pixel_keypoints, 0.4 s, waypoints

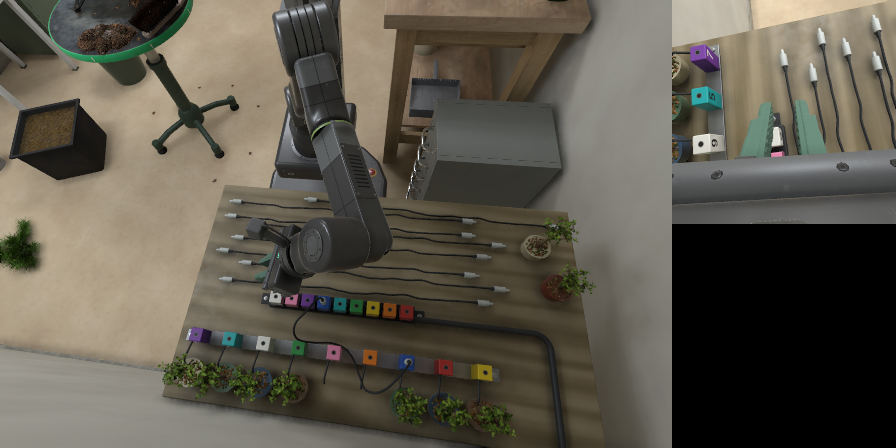R -137 87 644, -59 26 76, 20 -87 46, 20. Base. Camera 740, -7 -41 -91

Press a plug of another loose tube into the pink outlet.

R448555553413583542418554537 B500500500
